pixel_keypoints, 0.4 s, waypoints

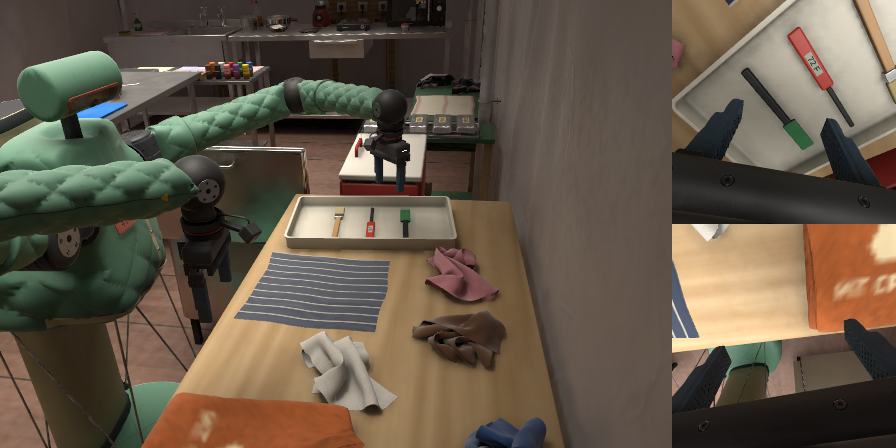R -208 122 942, 4 89 46, -9 46 -88, 110. L 145 -111 1474, 4 89 46, -58 -36 74, 76. Base. Camera 746, -4 -89 -46

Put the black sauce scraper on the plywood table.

R369512500390573500368637500 L559383520546440511572450527 B500500500
